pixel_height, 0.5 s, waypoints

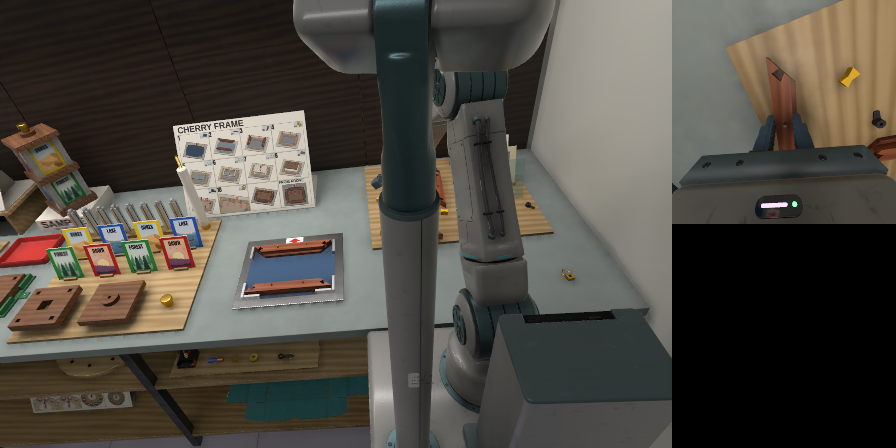R 115 735 854, 0 100 0, 23 0 97, 24. Base. Camera 768, -8 63 77, 99 13 0

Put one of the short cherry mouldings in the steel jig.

R392222075500455500476
